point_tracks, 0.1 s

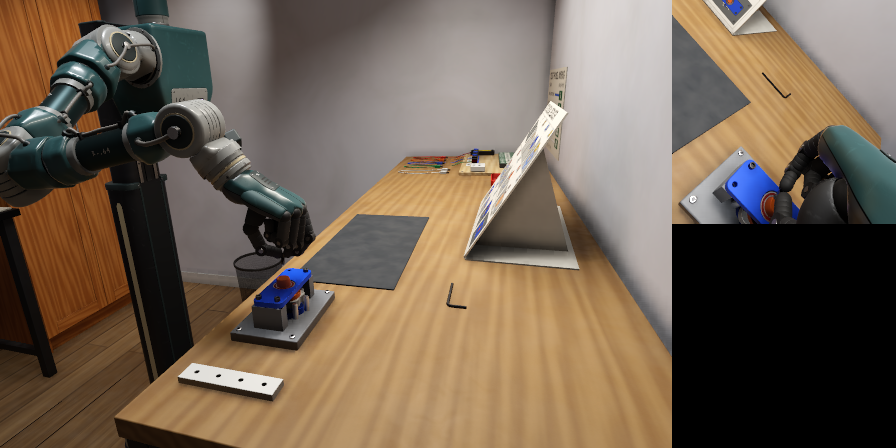R -76 53 624, 5 96 27, 99 -2 -11, 0, tips 17 37 106, 19 53 108, 7 45 63, -10 43 56, -22 41 51. Base. Camera 318, -6 -95 -30
0: (275.4, 177.9, 0.591)
1: (276.2, 259.7, 0.625)
2: (289.7, 259.5, 0.623)
3: (0.017, 0.037, 0.106)
4: (0.019, 0.053, 0.108)
5: (0.007, 0.045, 0.063)
6: (-0.010, 0.043, 0.056)
7: (-0.022, 0.041, 0.051)
base: (0.000, 0.000, 0.000)

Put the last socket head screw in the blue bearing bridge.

0: (279.3, 180.0, 0.615)
1: (280.4, 258.0, 0.652)
2: (293.5, 257.4, 0.651)
3: (0.018, 0.043, 0.103)
4: (0.020, 0.047, 0.105)
6: (-0.011, 0.042, 0.056)
7: (-0.021, 0.041, 0.052)
